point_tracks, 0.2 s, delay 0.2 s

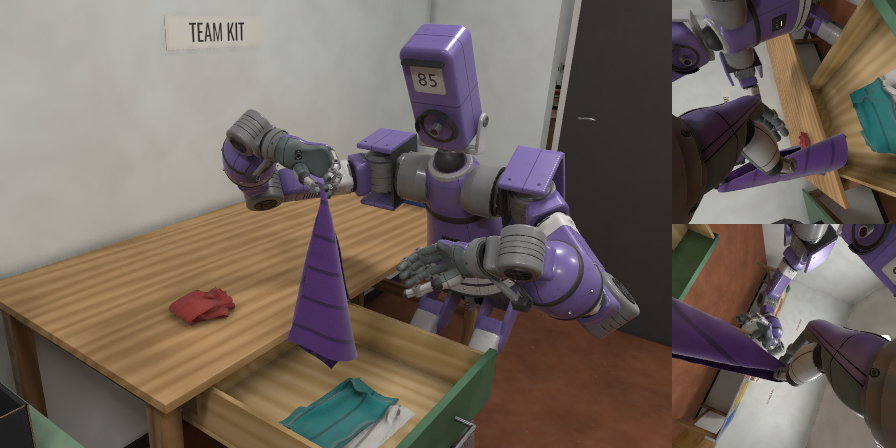R -19 -60 1033, 26 59 -76, 96 -8 27, 0, tips 17 40 125, 21 50 125, 7 45 124, -12 47 122. L 131 109 1035, -85 46 26, -10 35 -93, 37, tips 15 -21 124, 21 -73 125, 4 -73 125, -12 -73 121. Base. Camera 1491, 3 -94 -35
0: (308.7, 155.1, 1.124)
1: (318.8, 189.5, 1.030)
2: (329.7, 188.8, 1.035)
3: (0.017, 0.040, 0.125)
4: (0.021, 0.050, 0.125)
5: (0.007, 0.045, 0.124)
6: (-0.012, 0.047, 0.122)
10: (471.2, 254.6, 1.004)
11: (409.6, 292.2, 1.008)
12: (408.9, 277.7, 1.062)
13: (0.015, -0.021, 0.124)
14: (0.021, -0.073, 0.125)
15: (0.004, -0.073, 0.125)
16: (-0.012, -0.073, 0.121)
base: (0.000, 0.000, 0.000)

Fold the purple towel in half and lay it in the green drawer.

3: (0.020, 0.075, 0.106)
4: (0.019, 0.029, 0.115)
5: (0.005, 0.037, 0.120)
10: (471.2, 254.6, 1.004)
11: (409.7, 292.2, 1.008)
12: (409.0, 277.6, 1.062)
16: (-0.012, -0.073, 0.122)
